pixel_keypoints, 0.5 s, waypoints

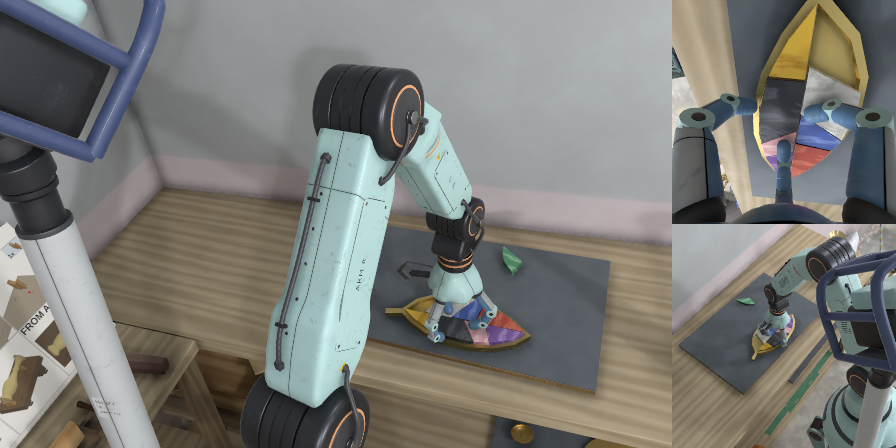R 222 188 1116, 11 81 58, 74 -45 49, 55, tips 0 -41 141, 27 16 134, -28 16 135. Base. Camera 900, -13 -77 -62

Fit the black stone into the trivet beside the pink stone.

R617575500602666498630631502t500504497i509504508m493504507 B500500500
